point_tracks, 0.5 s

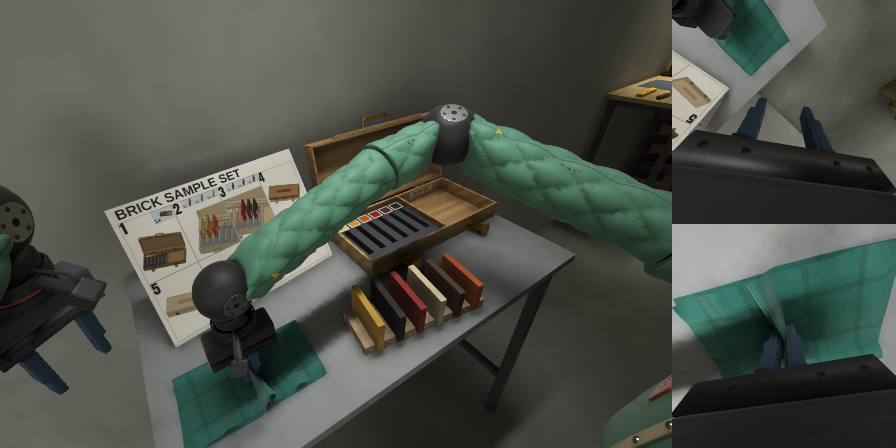R -156 271 612, 5 83 56, -85 33 -41, 9. L -323 174 419, 5 83 56, -38 54 -76, 48. Camera 577, -5 -83 -56
0: (235.8, 327.9, 0.545)
1: (257.5, 366.4, 0.618)
2: (242.4, 374.6, 0.606)
10: (23.4, 294.1, 0.352)
11: (50.6, 386.0, 0.393)
12: (102.6, 339.9, 0.445)

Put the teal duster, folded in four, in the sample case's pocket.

0: (236.0, 326.4, 0.543)
1: (256.3, 365.9, 0.615)
2: (243.7, 372.7, 0.605)
10: (23.4, 294.0, 0.351)
11: (50.6, 386.0, 0.393)
12: (102.6, 339.8, 0.444)
